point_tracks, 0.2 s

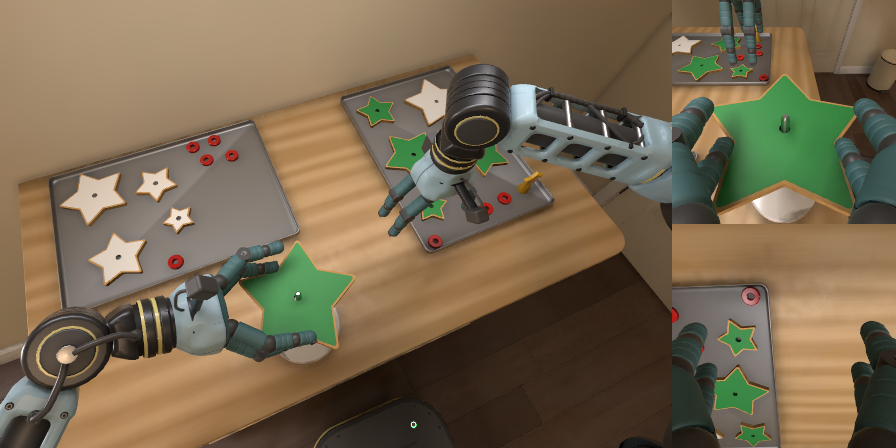R 146 -26 603, -3 45 89, -93 31 -19, 112, tips 19 -66 131, 19 66 131, -19 66 131, -19 -66 131. L -65 92 471, 83 -10 54, 37 83 -41, 105, tips 19 60 131, 19 -61 131, -19 -51 133, -19 52 133. Base. Camera 668, 4 -45 -89
0: (448.0, 162.2, 0.496)
1: (460.7, 194.5, 0.616)
2: (388.5, 219.3, 0.590)
3: (0.019, -0.066, 0.131)
4: (0.019, 0.066, 0.131)
5: (-0.019, 0.066, 0.131)
6: (-0.019, -0.066, 0.131)
10: (182.6, 318.7, 0.406)
11: (299.5, 344.3, 0.446)
12: (268.7, 253.0, 0.497)
13: (0.019, 0.060, 0.131)
14: (0.019, -0.061, 0.131)
15: (-0.019, -0.051, 0.133)
16: (-0.019, 0.052, 0.133)
base: (0.000, 0.000, 0.000)

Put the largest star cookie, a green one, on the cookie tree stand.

0: (447.8, 162.2, 0.496)
1: (460.6, 194.5, 0.616)
2: (388.3, 219.3, 0.590)
10: (195.7, 327.9, 0.448)
11: (301.6, 350.5, 0.487)
12: (273.0, 265.7, 0.538)
13: (0.019, 0.061, 0.131)
15: (-0.019, -0.030, 0.134)
16: (-0.019, 0.032, 0.133)
